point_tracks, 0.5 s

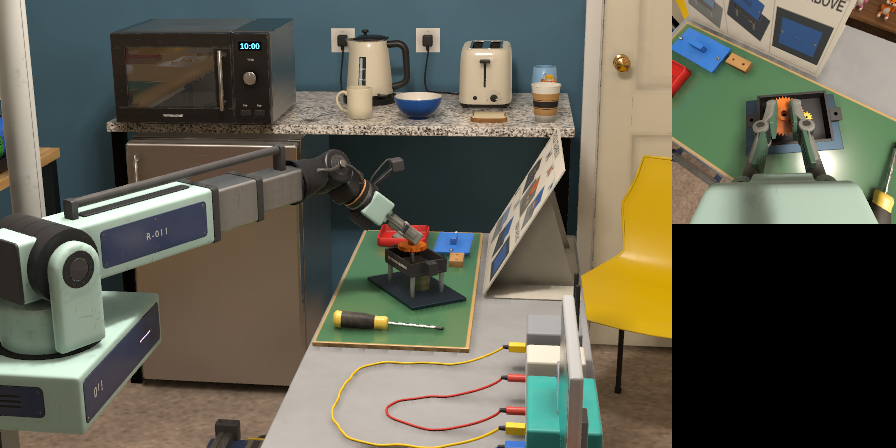R 149 21 2226, 72 53 44, 36 26 -90, 16. Base. Camera 779, -2 -96 -28
0: (367.0, 201.0, 2.172)
1: (406.2, 231.0, 2.242)
2: (413.8, 235.8, 2.210)
base: (0.000, 0.000, 0.000)

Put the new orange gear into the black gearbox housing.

0: (366.8, 205.8, 2.178)
1: (407.7, 237.0, 2.239)
2: (411.8, 239.7, 2.221)
